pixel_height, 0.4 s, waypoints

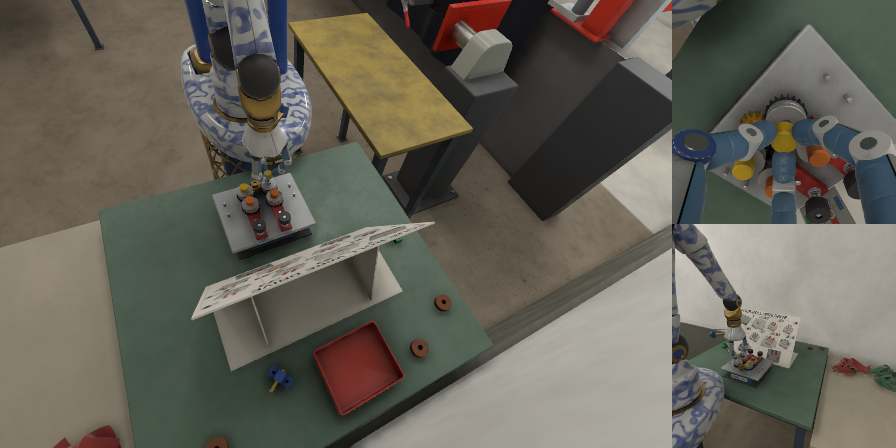R -91 603 498, 0 100 -1, 63 -1 -78, 14, tips 0 -15 145, 13 8 145, -13 7 145. Base. Camera 725, 10 85 52, 99 -12 0

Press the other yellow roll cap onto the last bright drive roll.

R267172121499500501486t500513494i485492492m517489490
